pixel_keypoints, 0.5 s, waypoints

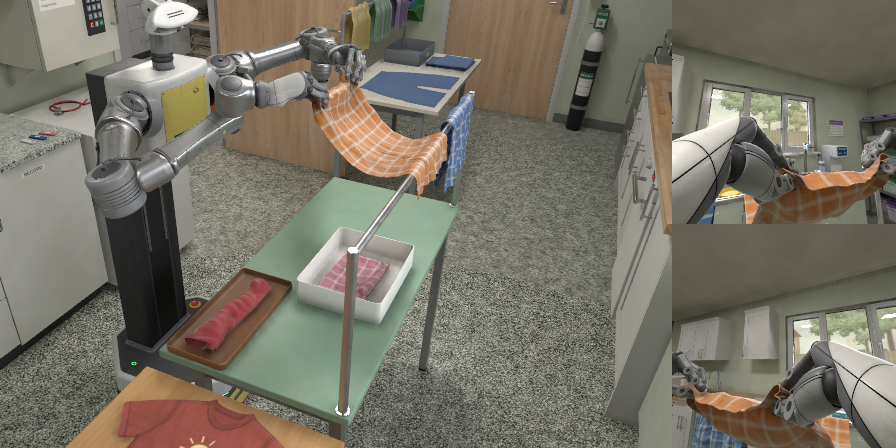R -37 -322 1460, 65 18 74, 74 -38 -56, 0, tips 17 43 135, 26 55 136, 5 52 136, -12 51 132. L 36 -406 1607, 5 88 -47, -72 36 59, 0, tips 17 -43 135, 26 -54 136, 6 -52 136, -11 -51 132. Base. Camera 1847, 4 -86 -51

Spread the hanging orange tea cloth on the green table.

R452284500482314501489306498t504530486i495482492m501490495r500500500 L510235500t503470486i494517492m499509495r500499500 B483500500
